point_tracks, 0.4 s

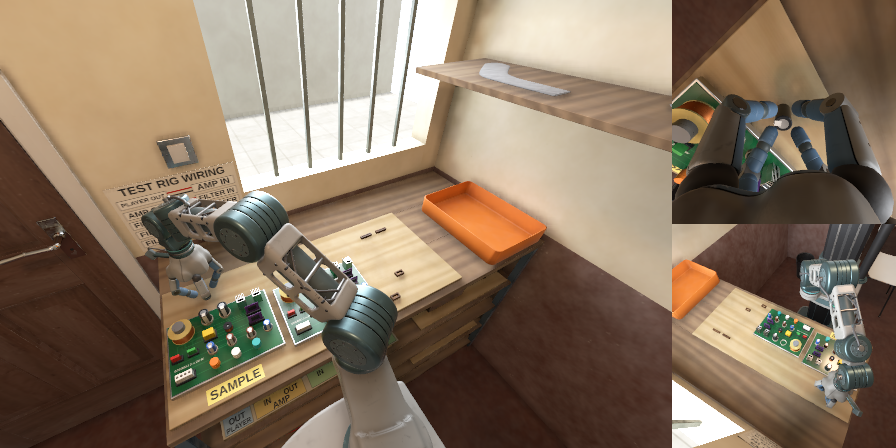R -389 188 792, 0 75 66, 78 -41 47, 33, tips 0 -25 157, 27 0 157, 0 27 157, -26 0 157. Base. Camera 715, 0 -76 -65
0: (186.9, 260.0, 0.713)
1: (192.1, 292.2, 0.780)
2: (210.6, 282.7, 0.805)
3: (0.000, -0.025, 0.157)
4: (0.027, 0.000, 0.157)
5: (0.000, 0.027, 0.157)
6: (-0.026, 0.000, 0.157)
base: (0.000, 0.000, 0.000)

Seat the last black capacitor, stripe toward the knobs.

0: (187.7, 261.0, 0.715)
1: (195.1, 291.8, 0.785)
2: (209.1, 284.6, 0.804)
3: (0.000, -0.017, 0.157)
4: (0.022, 0.000, 0.157)
5: (0.000, 0.021, 0.157)
6: (-0.019, 0.000, 0.157)
